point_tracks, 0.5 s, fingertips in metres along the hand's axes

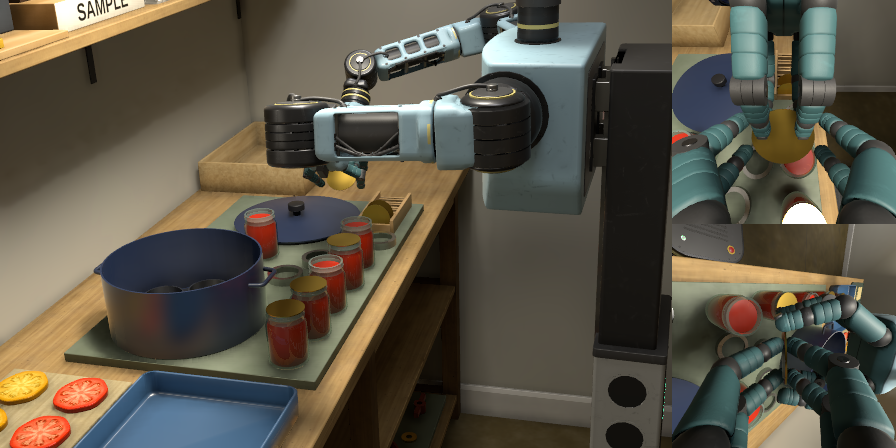R 14 -112 1798, -17 92 -36, -26 -40 -88, 0, tips 19 -7 130, 19 8 131, -19 8 131, -19 -8 131. L 11 -97 1786, 27 36 89, 95 5 -31, 65, tips 19 41 131, 19 -40 131, -19 -41 131, -19 41 131. Base. Camera 777, -6 -93 -37
0: (352.1, 112.8, 1.841)
1: (343.4, 168.4, 1.806)
2: (340.9, 163.8, 1.789)
3 thumb: (0.019, -0.007, 0.130)
4 index: (0.019, 0.008, 0.131)
5 middle: (-0.019, 0.008, 0.131)
6 ring: (-0.019, -0.008, 0.131)
10: (323.1, 146.4, 1.679)
11: (361.3, 174.1, 1.772)
12: (320.0, 172.6, 1.799)
13 thumb: (0.019, 0.041, 0.131)
14 index: (0.019, -0.040, 0.131)
15 middle: (-0.019, -0.041, 0.131)
16 ring: (-0.019, 0.041, 0.131)
base: (0.000, 0.000, 0.000)

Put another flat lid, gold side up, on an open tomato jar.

0: (352.1, 112.8, 1.841)
1: (343.5, 168.4, 1.806)
2: (340.9, 163.8, 1.789)
3 thumb: (0.019, 0.000, 0.127)
4 index: (0.019, -0.005, 0.125)
5 middle: (-0.019, -0.005, 0.124)
6 ring: (-0.019, 0.004, 0.125)
10: (322.8, 146.7, 1.678)
11: (356.7, 174.7, 1.775)
12: (322.9, 173.1, 1.796)
13 thumb: (0.019, 0.033, 0.131)
14 index: (0.019, -0.035, 0.131)
15 middle: (-0.019, -0.035, 0.131)
16 ring: (-0.019, 0.035, 0.131)
